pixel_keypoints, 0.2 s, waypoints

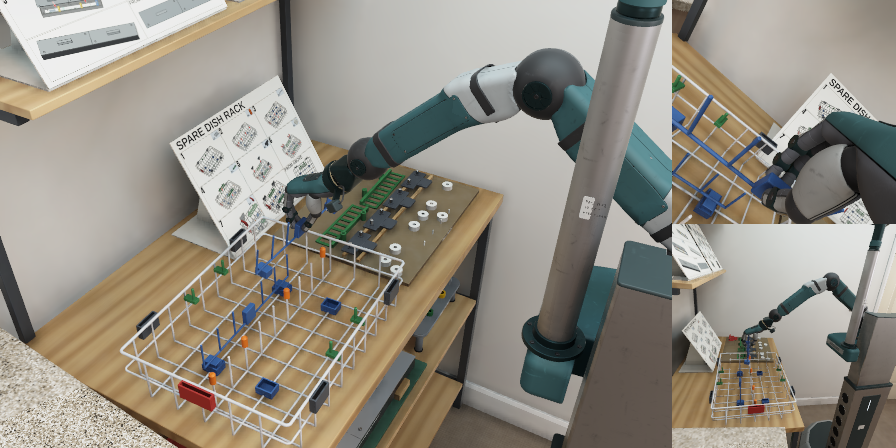R -71 -2 1378, -13 75 65, -83 -44 35, 7, tips 16 35 124, 24 56 125, 6 57 125. Base. Camera 998, 0 -81 -58

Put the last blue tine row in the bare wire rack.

R470426500468500501460494499t503519493i498491497m499490495 B453500503
